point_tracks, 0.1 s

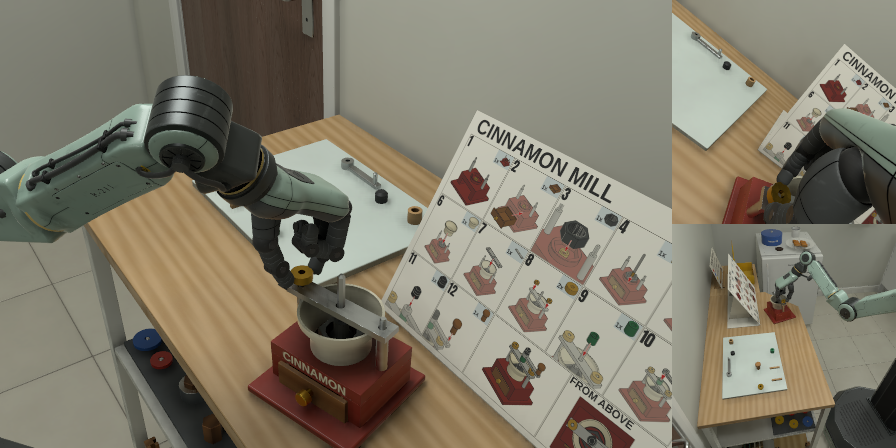R -42 53 858, 1 83 55, 81 -33 48, 11, tips 20 36 148, 21 78 150, 8 54 76, -14 51 68. Base. Camera 668, 0 -83 -55
0: (295.6, 179.4, 0.792)
1: (288.6, 272.4, 0.851)
2: (310.4, 263.1, 0.865)
3: (0.020, 0.036, 0.148)
4: (0.021, 0.078, 0.150)
5: (0.008, 0.054, 0.076)
6: (-0.014, 0.051, 0.068)
base: (0.000, 0.000, 0.000)

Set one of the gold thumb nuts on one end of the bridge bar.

0: (296.1, 180.9, 0.793)
1: (286.8, 274.5, 0.850)
2: (312.5, 263.6, 0.868)
3: (0.015, 0.033, 0.148)
4: (0.026, 0.081, 0.150)
5: (0.008, 0.054, 0.079)
6: (-0.014, 0.050, 0.071)
